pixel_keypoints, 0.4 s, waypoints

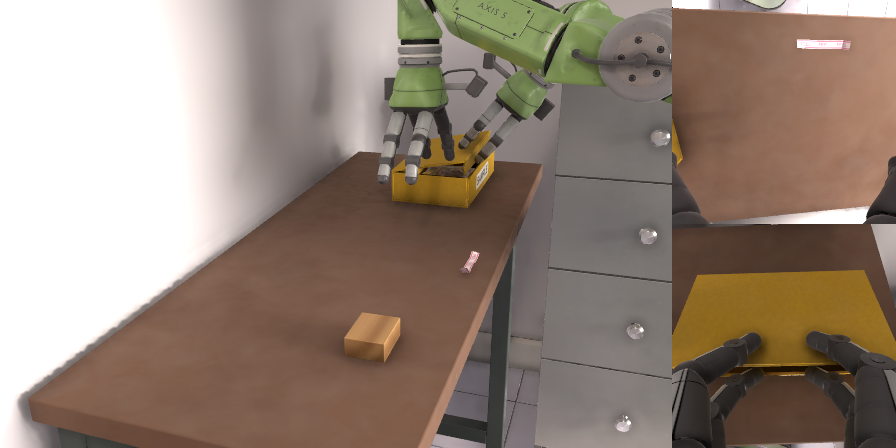R 244 -137 1248, -55 67 50, 38 -34 86, 40, tips 18 -28 146, 18 28 146, -18 28 146, -18 -28 147. L 117 -70 1015, 2 97 25, -38 24 -89, 126, tips 18 101 127, 18 -101 129, -18 -102 128, -18 102 129. Base. Camera 1175, -3 -94 -35

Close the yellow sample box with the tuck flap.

R689305499639391501647380497t500500500i500500500m500500500r500501500 L582296500566440500594412500t500500500i500499499m500500499r500500500 B500500500
